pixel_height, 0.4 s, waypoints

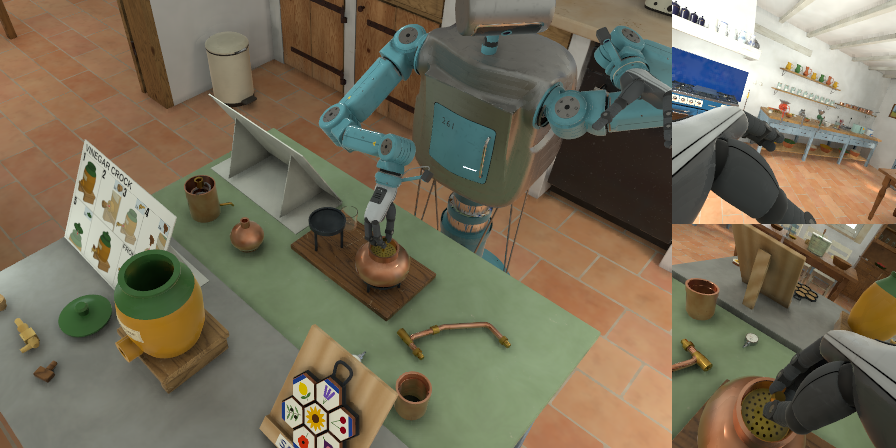R 120 1011 959, 19 96 -19, -69 -1 -72, 7, tips 16 36 124, 21 59 125, 4 57 125. L 517 580 813, -54 40 -74, -72 25 65, 96, tips 15 12 123, 21 -106 124, 4 -106 125. Base. Camera 1184, 0 71 71, 100 0 0

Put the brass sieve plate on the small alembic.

R384239172499500499510t500494500i500506500m500505500 L632129604500500500500 B500500500
